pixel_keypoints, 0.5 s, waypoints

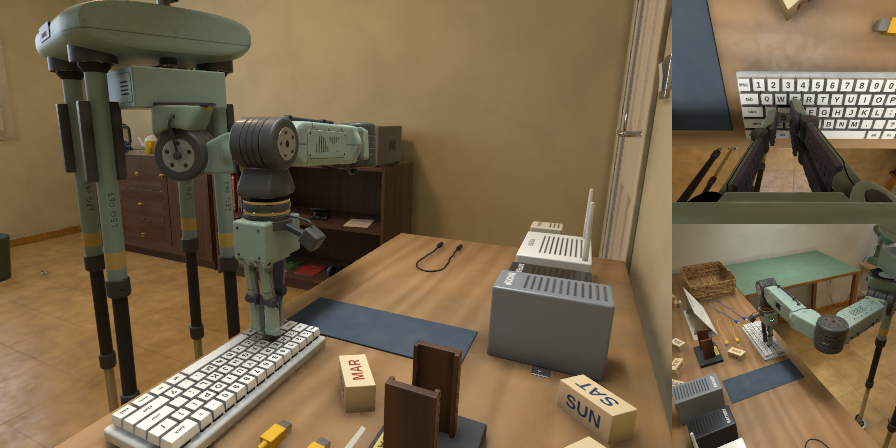R -93 133 640, 0 97 23, -48 20 -86, 15. Base. Camera 1061, 0 -97 -23

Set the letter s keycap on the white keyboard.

R431531507443641513423660499
